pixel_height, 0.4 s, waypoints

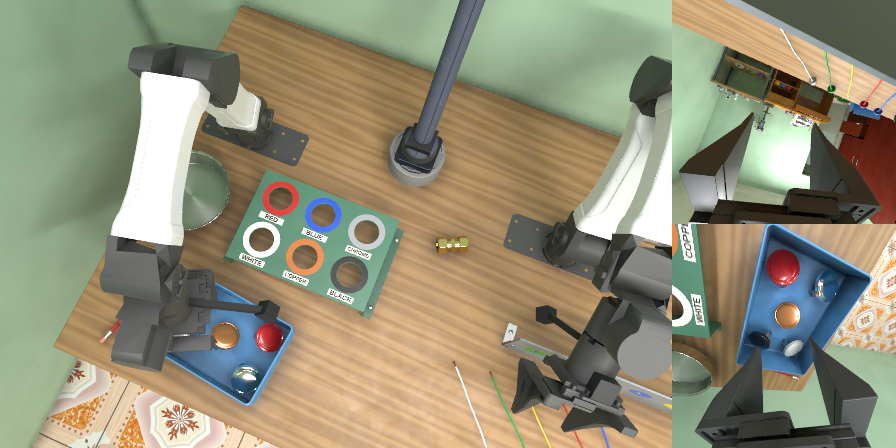R -185 842 112, -9 99 -8, 6 -8 -100, 63. L 290 815 -23, -36 50 -78, 93 18 -32, 75. Camera 950, 0 95 30, 100 0 0

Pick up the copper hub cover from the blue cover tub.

R218326085504491506501
